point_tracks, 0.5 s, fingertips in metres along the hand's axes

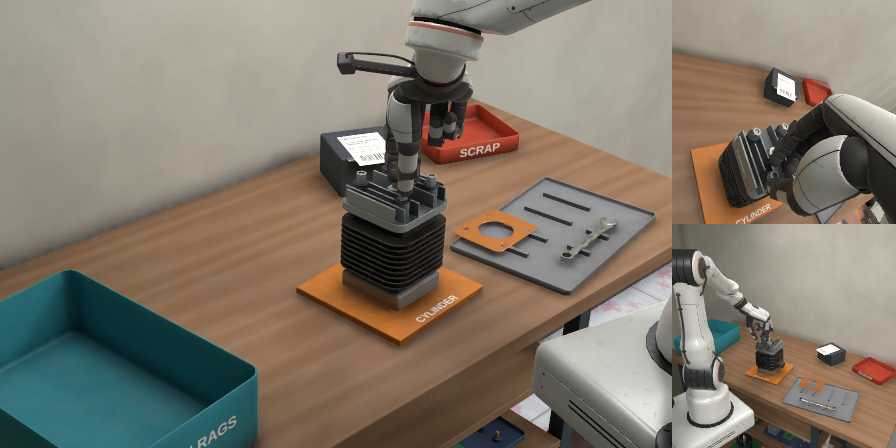R 93 -66 1510, -4 87 49, -1 -49 87, 13, tips 22 49 177, 34 84 178, 8 84 178, -14 58 86, -31 56 78. Base. Camera 904, 2 -87 -49
0: (410.5, 91.6, 1.452)
1: (404.7, 180.0, 1.496)
2: (403.1, 168.9, 1.525)
3 thumb: (0.022, 0.049, 0.177)
4 index: (0.034, 0.084, 0.178)
5 middle: (0.008, 0.084, 0.178)
6 ring: (-0.014, 0.058, 0.086)
7 little: (-0.031, 0.056, 0.078)
base: (0.000, 0.000, 0.000)

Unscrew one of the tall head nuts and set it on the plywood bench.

0: (407.2, 93.3, 1.455)
1: (390.9, 178.2, 1.506)
2: (411.8, 173.4, 1.521)
3 thumb: (0.021, 0.049, 0.177)
4 index: (0.033, 0.084, 0.178)
6 ring: (-0.014, 0.057, 0.093)
7 little: (-0.030, 0.056, 0.082)
